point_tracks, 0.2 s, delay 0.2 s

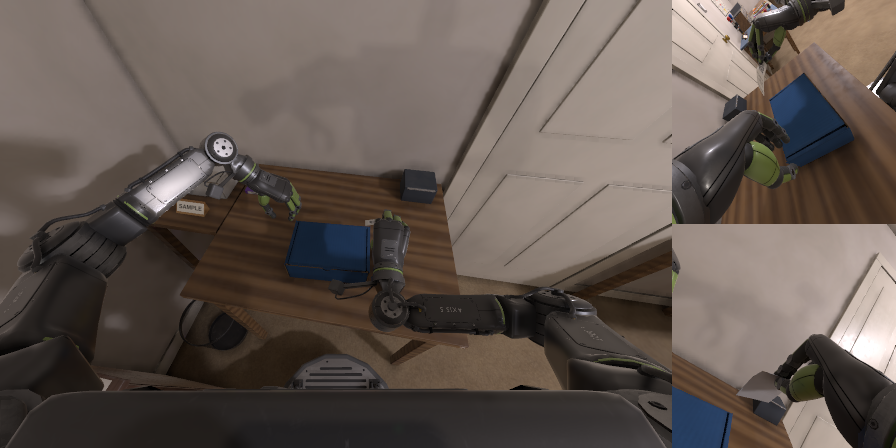R 111 -2 566, 12 -34 93, 6 -94 -35, 0, tips 14 40 124, 21 49 125, 4 53 125, -13 47 121, -27 49 110. L -152 -25 629, 0 61 79, -100 -5 3, 34, tips 15 -22 124, 21 -71 126, 4 -71 125, -12 -72 121, -27 -74 109. Base. Head 0 52. Camera 1411, 0 -61 -79
0: (382.9, 241.9, 0.454)
1: (378.3, 225.8, 0.570)
2: (379.4, 218.4, 0.563)
3: (0.014, 0.040, 0.124)
4: (0.021, 0.049, 0.125)
5: (0.004, 0.053, 0.125)
6: (-0.013, 0.047, 0.121)
7: (-0.027, 0.049, 0.110)
10: (271.4, 181.6, 0.534)
11: (271.4, 213.5, 0.630)
12: (290.3, 214.4, 0.628)
13: (0.015, -0.022, 0.124)
14: (0.021, -0.071, 0.126)
15: (0.004, -0.071, 0.125)
16: (-0.012, -0.072, 0.121)
17: (-0.027, -0.074, 0.109)
base: (0.000, 0.000, 0.000)
head: (-0.001, 0.909)

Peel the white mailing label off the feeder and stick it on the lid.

0: (337.8, 243.5, 0.452)
1: (341.9, 228.6, 0.568)
2: (342.3, 221.1, 0.562)
3: (0.017, 0.055, 0.118)
4: (0.021, 0.045, 0.123)
5: (0.005, 0.050, 0.123)
10: (271.1, 181.5, 0.534)
11: (271.2, 213.4, 0.630)
12: (290.1, 214.3, 0.628)
16: (-0.012, -0.073, 0.122)
